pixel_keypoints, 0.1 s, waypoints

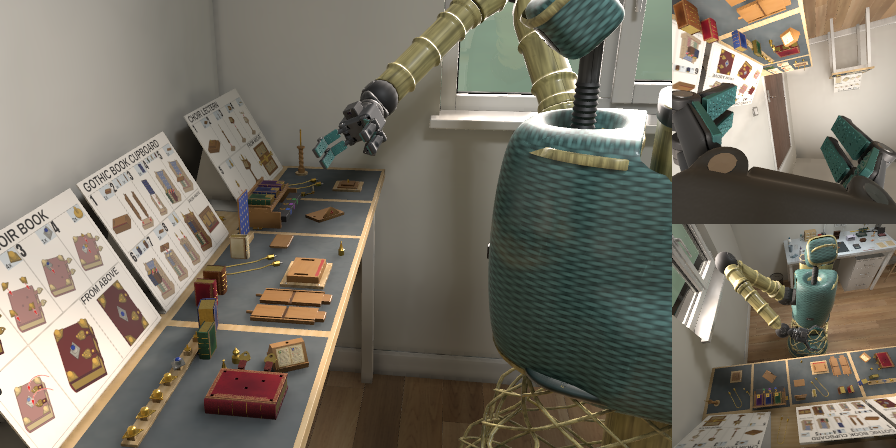R 14 -149 1421, -37 60 -71, 79 -20 -58, 112. Base. Camera 658, -1 -93 -36

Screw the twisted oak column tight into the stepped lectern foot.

R520336534487386526515383557 B500500500
